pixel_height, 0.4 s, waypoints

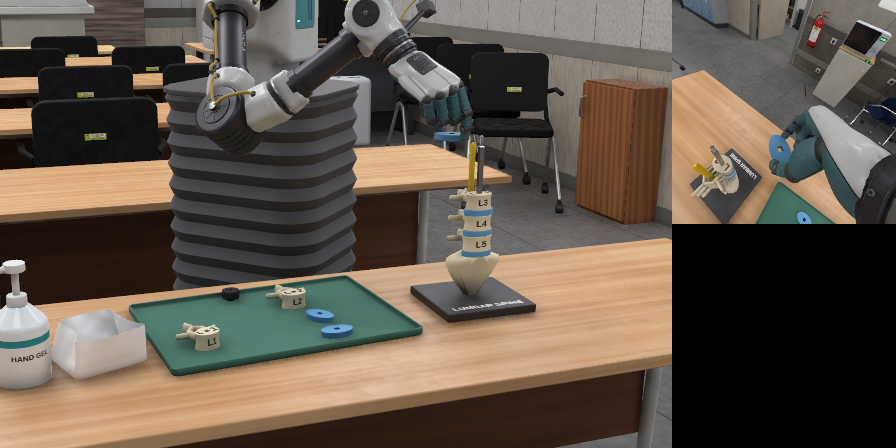R 186 245 1485, 29 93 21, 61 -1 -79, 23, tips 16 20 125, 15 73 126, 6 44 68, -10 42 60, -21 40 54. Base. Camera 575, 0 26 97, 100 -1 0

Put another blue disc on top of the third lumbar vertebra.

R501116345500438500485t501505500i501495499m500500500r500500500l501500500 B500500500
